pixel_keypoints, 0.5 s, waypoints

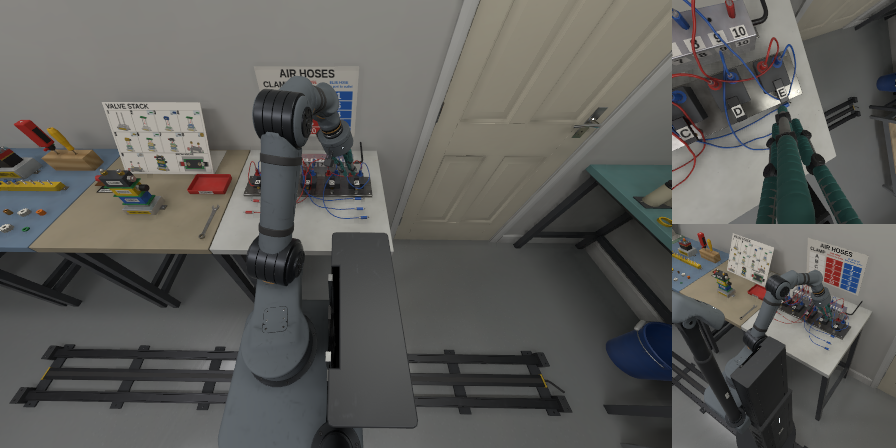R 50 -202 852, 30 41 86, 86 -50 -6, 21. Base. Head -89 52. Camera 1548, 0 -62 -79

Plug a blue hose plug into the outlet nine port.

R491418516507455482514441491 B500500500 E501500
